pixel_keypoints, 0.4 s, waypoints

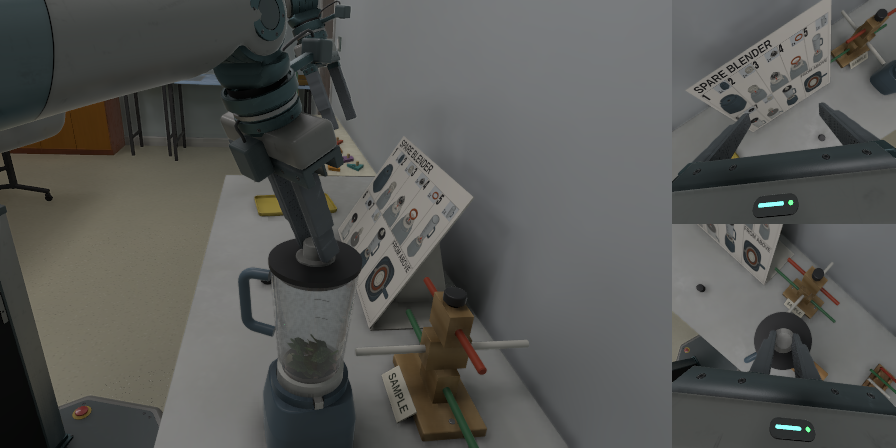R -23 22 520, 24 74 63, 67 35 -66, 29. L 12 -229 957, 35 90 27, -30 38 -88, 128. Base. Camera 550, 6 -91 -42

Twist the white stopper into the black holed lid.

R445403518472521502488541507 L485261500 B500500500
